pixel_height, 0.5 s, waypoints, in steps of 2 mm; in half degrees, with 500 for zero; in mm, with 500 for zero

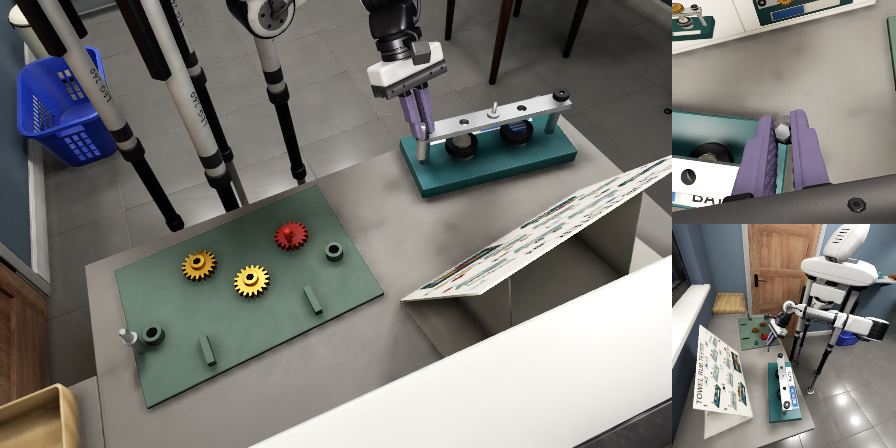R 86 569 606, 24 88 -40, -85 0 -52, 12. Camera 1580, -8 80 59, 100 10 0

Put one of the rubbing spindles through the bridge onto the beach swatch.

R502061528501432499488
